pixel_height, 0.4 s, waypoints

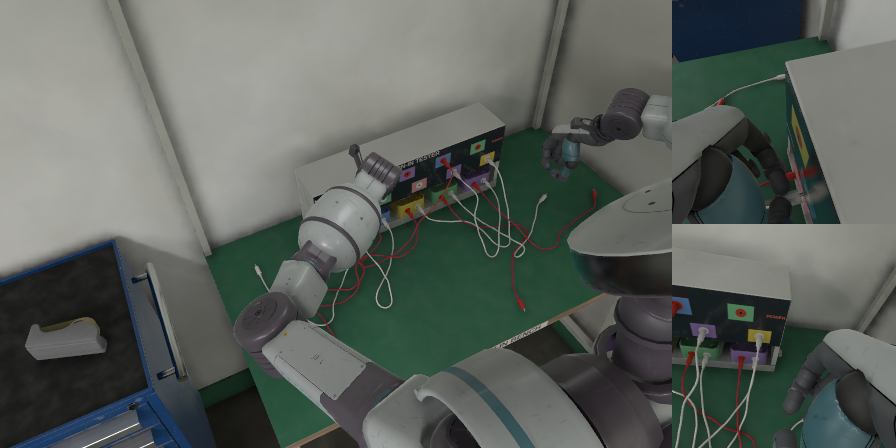R 456 976 1050, -28 94 -19, -11 17 98, 7, tips 24 39 133, 26 78 135, 9 55 93. L -43 1070 1009, 16 85 51, 80 -41 43, 0, tips 24 -46 133, 30 -69 136, 9 -56 79. Base. Camera 1190, -6 73 68, 100 8 0

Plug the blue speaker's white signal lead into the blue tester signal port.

R550172213500500500501t500500500i500500500m500500500 L349218122500500500501t503485492i501516489m500500500 B500500500
